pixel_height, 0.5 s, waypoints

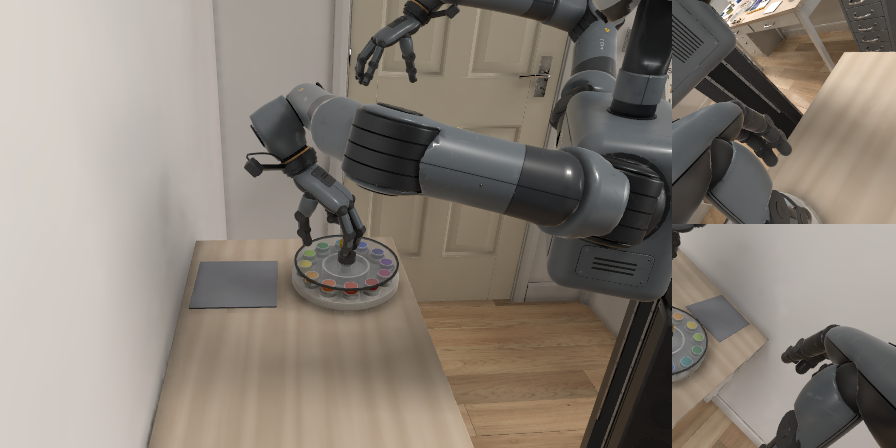R 130 298 1279, -1 100 0, -95 -1 -30, 96, tips 17 -13 122, 29 106 123, 6 107 125, -18 107 121. L 1 489 854, -1 100 2, -94 -1 35, 54, tips 17 -12 123, 27 -82 124, 6 -82 124, -13 -40 67. Base. Camera 666, 2 47 88, 100 -4 0

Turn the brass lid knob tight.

R388077368 L324246177499500500501t500500500i500500500m500500500r500499499
